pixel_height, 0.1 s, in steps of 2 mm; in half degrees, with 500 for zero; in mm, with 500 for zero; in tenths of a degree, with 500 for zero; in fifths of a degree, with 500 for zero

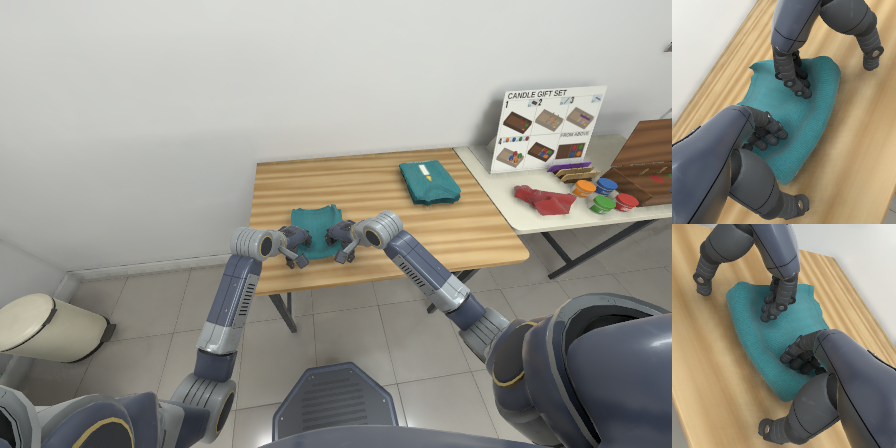R 13 616 376, -1 100 0, -68 -1 73, 70, tips 15 4 124, 21 89 126, 4 89 126, -12 90 121, -27 91 108. L -111 617 363, 0 100 1, -45 1 -89, 70, tips 15 -5 124, 21 -89 126, 4 -89 126, -13 -90 122, -28 -91 108. Base. Head -8 52. Camera 1439, 0 79 61, 100 0 0

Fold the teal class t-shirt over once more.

R339250410499500499499t500500500i501499500m501498500r500500500l500500500 L299254410499500500499t500500500i500500500m500501500r500500500l500500500 B494500500
